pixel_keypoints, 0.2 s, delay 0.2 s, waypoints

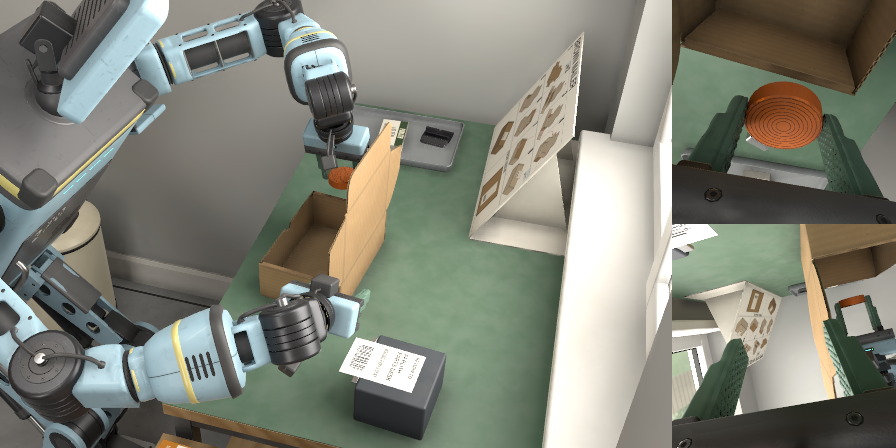R 10 103 1302, 34 -18 92, -93 -24 29, 59. L 13 -92 1603, 12 59 80, -94 -20 28, 55. Base. Camera 1046, 2 -78 -62

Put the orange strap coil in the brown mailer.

R477632500530610500482590500 L495391480485451480520461482 B500500500
